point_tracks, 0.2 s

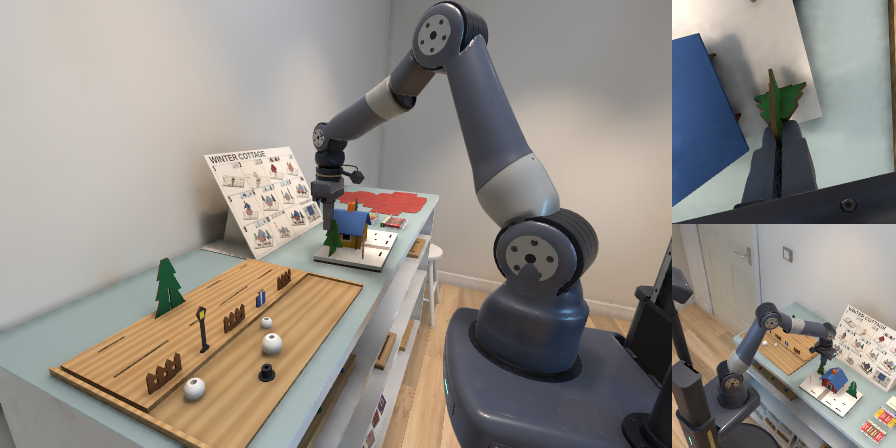R -21 2 857, -3 95 30, -33 27 -91, 2. Base. Camera 356, 3 -95 -30
0: (328.2, 178.7, 0.822)
1: (328.6, 222.8, 0.867)
2: (325.7, 225.1, 0.847)
base: (0.000, 0.000, 0.000)

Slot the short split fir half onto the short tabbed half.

0: (328.2, 184.5, 0.826)
1: (328.4, 228.1, 0.870)
2: (325.7, 230.3, 0.852)
